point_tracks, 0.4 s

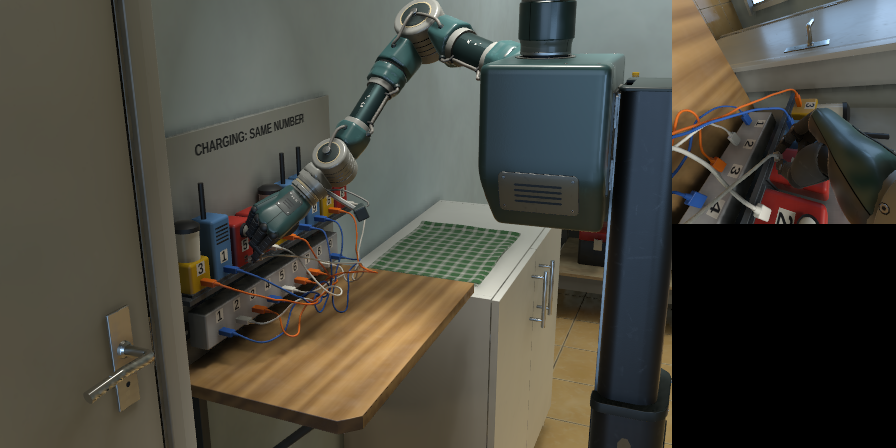R -144 57 1346, -52 67 52, -48 26 -83, 0, tips 10 38 123, 19 58 125, 6 45 63, -10 43 56, -22 42 51. Base. Camera 625, -3 -96 -29
0: (289.3, 209.2, 1.283)
1: (260.7, 251.8, 1.354)
2: (254.5, 255.0, 1.337)
3: (0.010, 0.038, 0.123)
4: (0.019, 0.058, 0.125)
5: (0.006, 0.045, 0.063)
6: (-0.010, 0.043, 0.056)
7: (-0.022, 0.042, 0.051)
base: (0.000, 0.000, 0.000)

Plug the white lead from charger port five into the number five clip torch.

0: (287.1, 208.7, 1.286)
1: (258.4, 250.9, 1.357)
2: (252.2, 254.1, 1.341)
3: (0.022, 0.067, 0.109)
4: (0.022, 0.029, 0.110)
6: (-0.011, 0.043, 0.057)
